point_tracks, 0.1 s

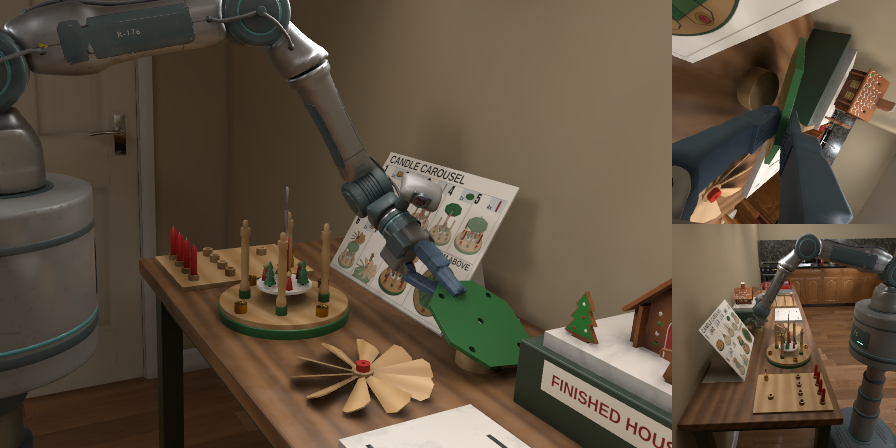R 198 113 1129, 56 69 -45, 40 -71 -58, 7. Base. Camera 481, 5 -97 -25
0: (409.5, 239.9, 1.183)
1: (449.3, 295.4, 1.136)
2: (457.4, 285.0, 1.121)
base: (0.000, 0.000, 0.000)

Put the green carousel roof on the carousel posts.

0: (402.2, 232.7, 1.187)
1: (443.7, 285.5, 1.138)
2: (449.5, 277.6, 1.126)
